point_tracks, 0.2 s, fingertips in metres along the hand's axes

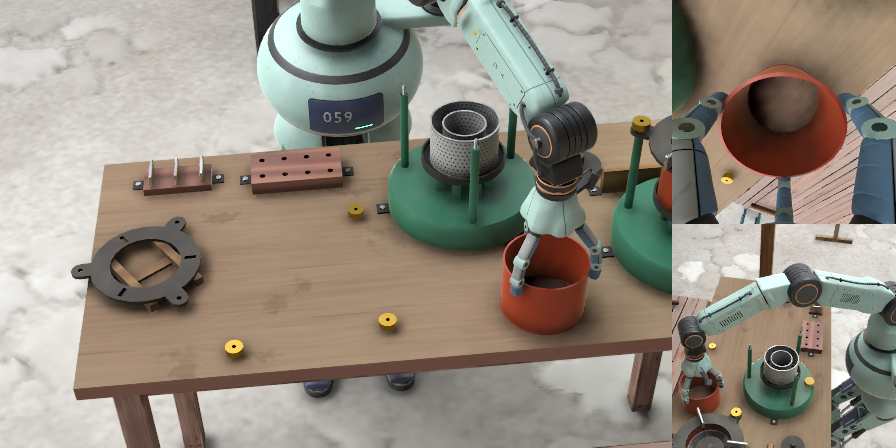R 328 61 1729, 4 75 66, 24 63 -74, 129, tips 0 -74 147, 62 35 147, -63 37 147. Base. Camera 1289, -5 -75 -66
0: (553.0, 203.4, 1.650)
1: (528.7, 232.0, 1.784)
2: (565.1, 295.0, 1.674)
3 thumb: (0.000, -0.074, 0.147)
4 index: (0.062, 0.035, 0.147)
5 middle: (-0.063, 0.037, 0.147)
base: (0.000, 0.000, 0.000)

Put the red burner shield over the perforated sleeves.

0: (553.1, 201.8, 1.648)
1: (530.7, 233.8, 1.776)
2: (563.2, 290.1, 1.678)
3 thumb: (0.000, -0.059, 0.149)
4 index: (0.044, 0.025, 0.150)
5 middle: (-0.043, 0.025, 0.150)
